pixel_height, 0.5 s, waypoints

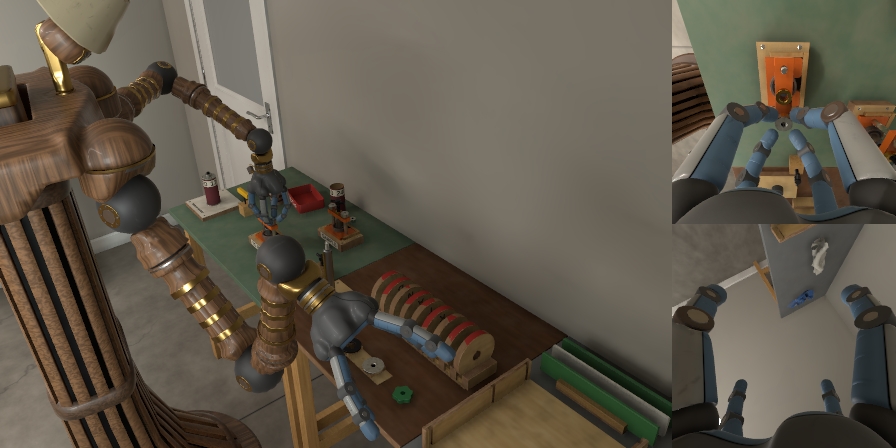R 55 700 670, 66 57 -49, 55 -81 -21, 195, tips 0 -110 179, 109 0 179, 0 109 179, -109 0 179. L -294 993 1754, 1 100 0, 17 0 99, 31, tips 0 25 178, 25 0 178, 1 -25 179, -25 0 178. Base. Camera 1131, -4 51 86, 100 7 0

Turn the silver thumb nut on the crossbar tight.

R401384431500500500500i500500500m500500500r500500500 L271216137499392500501t500500500i500500500m500500500r499500500 B500500500
